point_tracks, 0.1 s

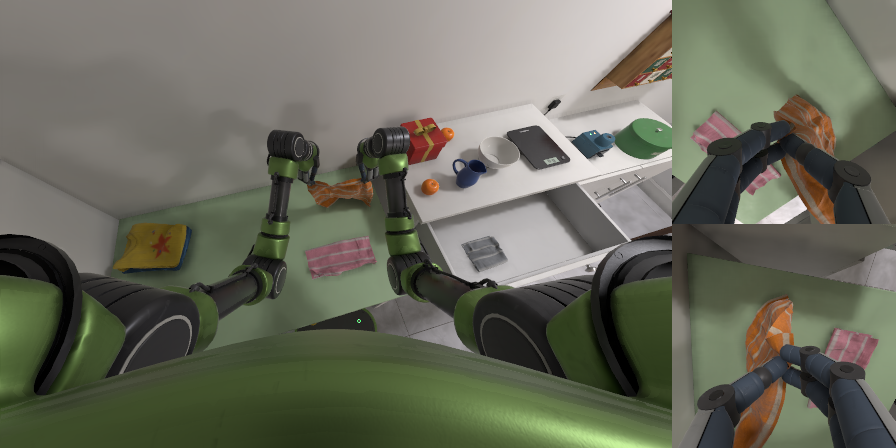R 104 -171 807, 0 43 90, 51 78 -37, 0, tips 0 -6 145, 12 5 147, -12 4 147. L -90 -160 802, 0 42 91, 52 -77 36, 0, tips 0 5 145, 12 -3 147, -12 -4 147. Base. Head 0 64. Camera 1683, 0 -43 -90
0: (368.4, 151.8, 0.698)
1: (362.4, 173.7, 0.811)
2: (365.5, 177.6, 0.803)
3: (0.000, -0.006, 0.145)
4: (0.012, 0.005, 0.147)
5: (-0.012, 0.004, 0.147)
10: (306.0, 154.7, 0.693)
11: (311.4, 176.3, 0.805)
12: (308.3, 180.2, 0.798)
13: (0.000, 0.005, 0.145)
14: (0.012, -0.003, 0.147)
15: (-0.012, -0.004, 0.147)
base: (0.000, 0.000, 0.000)
head: (0.002, 1.121)

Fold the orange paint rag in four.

0: (369.2, 148.9, 0.662)
1: (362.7, 172.4, 0.774)
2: (366.1, 176.5, 0.767)
3: (0.000, 0.014, 0.135)
4: (0.012, -0.010, 0.139)
5: (-0.012, -0.011, 0.139)
10: (301.8, 150.3, 0.660)
11: (308.1, 173.7, 0.772)
12: (304.8, 177.7, 0.764)
13: (0.000, -0.013, 0.135)
14: (0.012, 0.013, 0.139)
15: (-0.012, 0.011, 0.139)
